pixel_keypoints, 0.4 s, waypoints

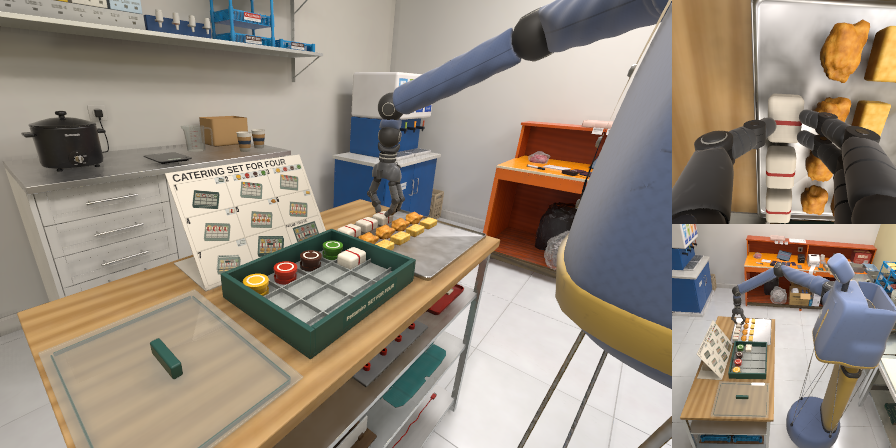R 175 -56 1258, -3 93 37, 73 28 -62, 28, tips 0 -22 177, 15 29 178, -15 29 178. Base. Camera 471, 3 -93 -37

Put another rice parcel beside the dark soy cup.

R549423495543469492550472499t500512496i500491498m500491498
